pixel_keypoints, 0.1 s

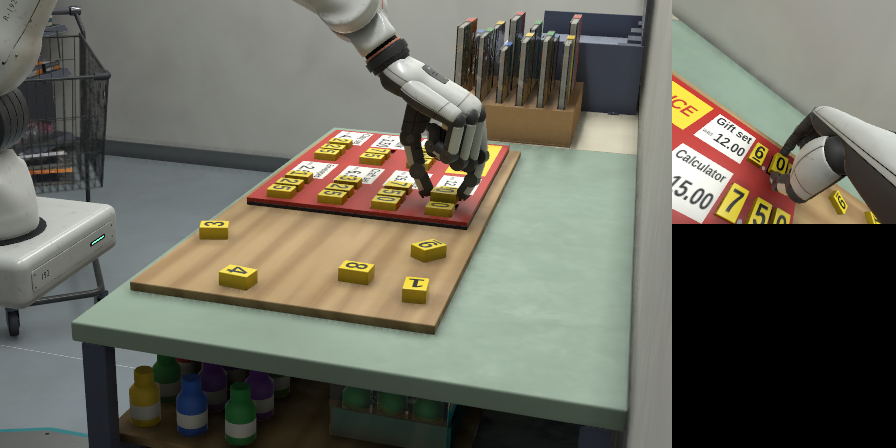R 158 -56 1418, 1 95 31, 96 8 -27, 18, tips 21 40 176, 21 95 178, 9 63 92, -14 60 82, -31 59 74. Base. Camera 1319, 2 -95 -33

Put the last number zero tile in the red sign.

R609325501599445500615446503t500505499i501495499m500500500r500500500l500500500 B500500500
